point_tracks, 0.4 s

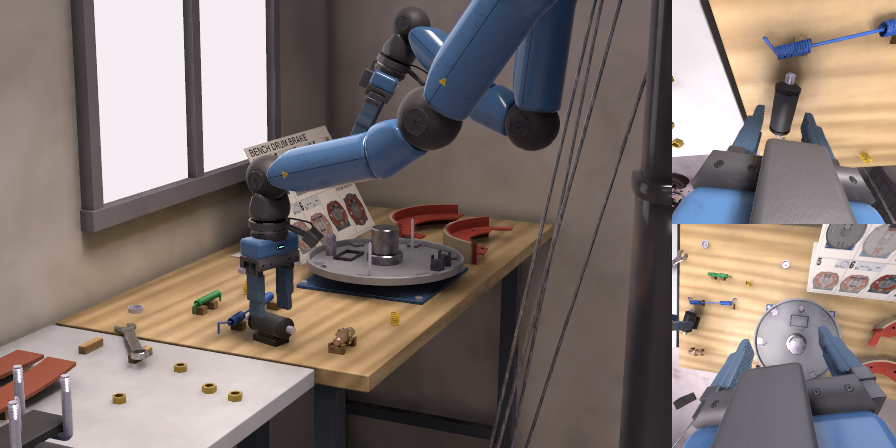R 53 -188 2192, -41 87 27, 15 -22 96, 94. L -111 139 1886, 0 97 23, 67 -17 72, 54. Base. Camera 1412, 0 -97 -23
0: (387.4, 73.5, 2.160)
1: (357.8, 132.5, 2.137)
2: (365.1, 124.4, 2.247)
10: (268.7, 236.4, 1.858)
11: (285.1, 299.9, 1.912)
12: (254.1, 309.6, 1.859)
base: (0.000, 0.000, 0.000)

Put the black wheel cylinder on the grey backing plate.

0: (387.3, 73.6, 2.160)
1: (357.7, 132.6, 2.137)
2: (365.0, 124.5, 2.247)
10: (268.4, 252.5, 1.865)
11: (284.7, 315.4, 1.919)
12: (253.8, 325.4, 1.865)
